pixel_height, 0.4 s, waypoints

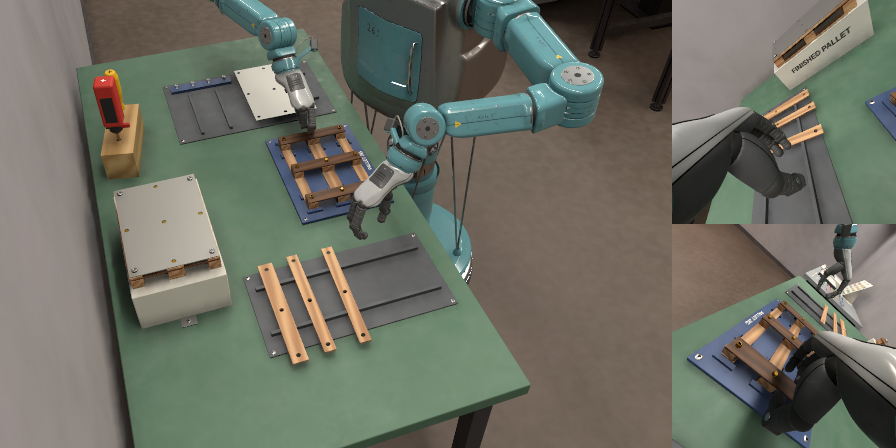R -71 975 1312, 6 100 2, 34 0 -94, 22, tips 17 21 106, 17 72 108, 6 43 68. L 68 924 934, 0 100 0, 77 0 63, 39, tips 16 -20 124, 21 -73 125, 4 -74 125. Base. Camera 1016, 0 70 71, 100 0 0

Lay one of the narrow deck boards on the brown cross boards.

R275100064500500500499t500500500i500501500m500501506 L373249064499492500501t500500500i500500500m500500500 B500500500
